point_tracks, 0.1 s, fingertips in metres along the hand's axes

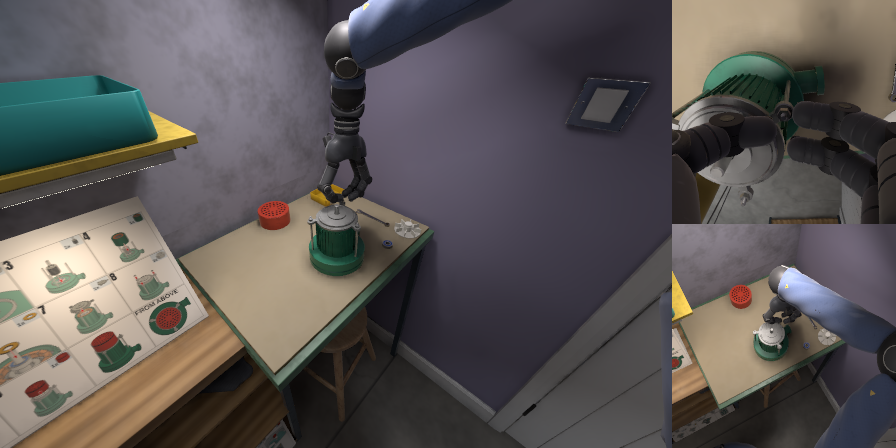R 22 -67 709, -2 85 53, 81 -30 50, 10, tips 0 -17 159, 15 16 160, -15 14 159. Base. Head -8 36. Camera 534, 0 -80 -59
0: (344.8, 154.9, 0.645)
1: (338.8, 199.7, 0.701)
2: (347.4, 197.0, 0.716)
3 thumb: (0.000, -0.017, 0.159)
4 index: (0.015, 0.016, 0.160)
5 middle: (-0.015, 0.014, 0.159)
base: (0.000, 0.000, 0.000)
head: (-0.147, 0.632)

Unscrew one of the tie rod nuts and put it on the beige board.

0: (345.5, 154.4, 0.648)
1: (338.2, 198.3, 0.708)
2: (349.5, 197.5, 0.713)
3 thumb: (0.000, -0.018, 0.159)
5 middle: (-0.015, 0.016, 0.160)
head: (-0.145, 0.632)
